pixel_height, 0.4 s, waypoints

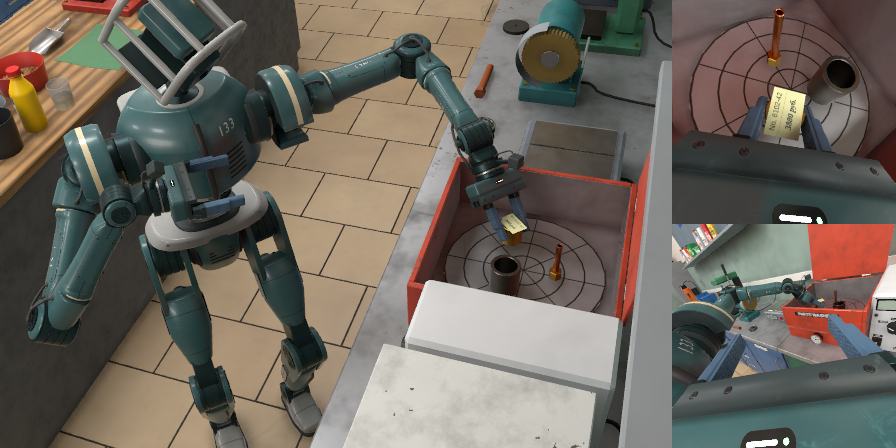R -277 892 1100, 94 8 35, 34 7 -94, 110. L 274 1103 1134, 32 70 -63, -89 -1 -46, 44. Camera 1254, -6 68 73, 100 8 0

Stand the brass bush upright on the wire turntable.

R229179362500500500500 L514235134500499499485
